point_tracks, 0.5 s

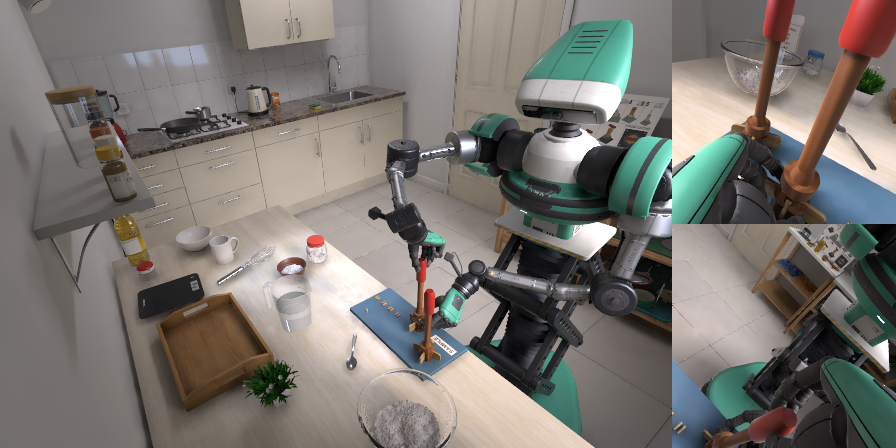R 231 109 1011, 9 87 49, 69 -41 59, 19, tips 15 30 124, 23 64 125, 6 63 125, -10 43 56, -22 42 51. L 254 288 1113, -70 55 47, 19 -49 85, 20, tips 15 -23 124, 17 -72 125, 6 -45 63, -10 -43 56, -22 -41 51. Base. Camera 855, -8 -87 -49
0: (421.8, 224.9, 0.953)
1: (416.6, 266.7, 1.000)
2: (424.6, 259.9, 1.023)
3: (0.015, 0.030, 0.124)
4: (0.023, 0.064, 0.125)
5: (0.006, 0.063, 0.125)
6: (-0.010, 0.043, 0.056)
7: (-0.022, 0.042, 0.051)
10: (454.7, 301.8, 1.057)
11: (420.5, 315.1, 1.130)
12: (420.6, 324.7, 1.096)
13: (0.015, -0.023, 0.124)
14: (0.017, -0.072, 0.125)
15: (0.006, -0.045, 0.063)
16: (-0.010, -0.043, 0.056)
17: (-0.022, -0.041, 0.051)
base: (0.000, 0.000, 0.000)

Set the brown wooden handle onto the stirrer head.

0: (420.9, 227.0, 0.957)
1: (417.8, 267.3, 1.008)
2: (422.7, 263.1, 1.022)
3: (0.017, 0.049, 0.118)
4: (0.021, 0.053, 0.121)
5: (0.006, 0.054, 0.121)
10: (454.8, 302.4, 1.057)
11: (420.8, 317.6, 1.124)
12: (420.8, 323.6, 1.103)
13: (0.018, -0.063, 0.107)
14: (0.021, -0.030, 0.105)
17: (-0.021, -0.041, 0.051)
